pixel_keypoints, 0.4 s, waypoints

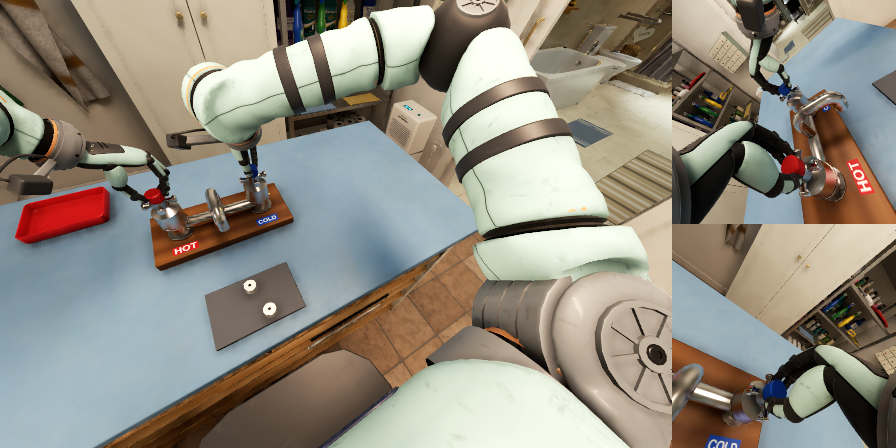R -182 -120 476, -8 60 79, -15 -79 59, 19, tips 14 22 104, 20 54 105, 5 54 105. L -338 -57 413, -9 61 79, -59 60 -54, 19, tips 12 -23 105, 20 -54 106, 6 -54 105. Base. Camera 466, 8 -60 -79

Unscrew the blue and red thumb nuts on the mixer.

R400330498419419516411411481t500514496i499492498m500493498 L270362498315460507319446490t502485496i498511497m500507497 B500500500
